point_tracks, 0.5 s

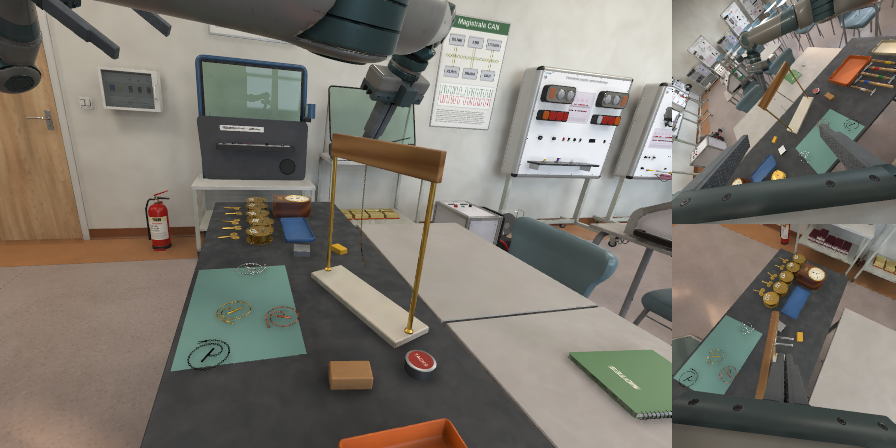R 68 -177 722, -34 65 68, 82 -14 55, 3. L -365 -346 598, 77 59 26, -29 68 -68, 128. Camera 424, 7 -94 -33
0: (390.2, 94.7, 0.640)
1: (361.6, 144.0, 0.716)
2: (369.4, 143.9, 0.728)
10: (75.2, -14.3, 0.567)
11: (107.7, 48.6, 0.548)
12: (164.2, 25.6, 0.648)

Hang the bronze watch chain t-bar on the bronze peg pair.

0: (390.0, 95.1, 0.640)
1: (361.7, 144.3, 0.716)
2: (368.6, 144.2, 0.727)
10: (75.1, -14.2, 0.567)
11: (107.7, 48.6, 0.548)
12: (164.2, 25.6, 0.648)
